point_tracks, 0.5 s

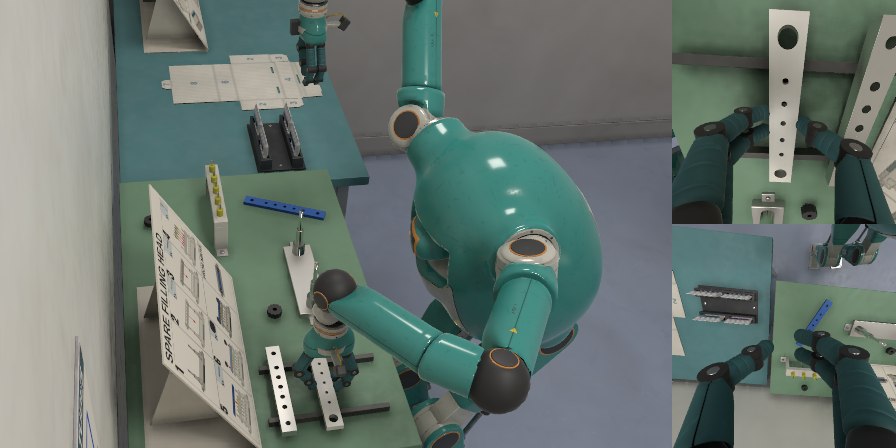R -61 -328 1769, -9 75 65, 35 63 -69, 22, tips 0 -20 145, 12 19 147, -12 19 147. L -22 285 1468, -9 75 65, -97 8 -22, 26, tips 0 21 145, 12 -22 146, -12 -22 146. Base. Camera 1202, 8 -75 -65
0: (310.7, 22.9, 1.691)
1: (304.0, 68.3, 1.784)
2: (310.3, 78.0, 1.755)
3: (0.000, -0.020, 0.145)
4: (0.012, 0.019, 0.147)
5: (-0.012, 0.019, 0.147)
10: (328.2, 336.5, 1.390)
11: (310.4, 381.7, 1.463)
12: (335.1, 378.7, 1.473)
13: (0.000, 0.021, 0.145)
14: (0.012, -0.022, 0.146)
15: (-0.012, -0.022, 0.146)
base: (0.000, 0.000, 0.000)

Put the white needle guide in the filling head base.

4: (0.012, 0.019, 0.146)
5: (-0.012, 0.019, 0.146)
10: (329.7, 319.5, 1.366)
11: (316.3, 365.9, 1.441)
12: (332.0, 364.0, 1.448)
13: (0.000, -0.008, 0.131)
14: (0.012, 0.001, 0.137)
15: (-0.012, 0.001, 0.137)
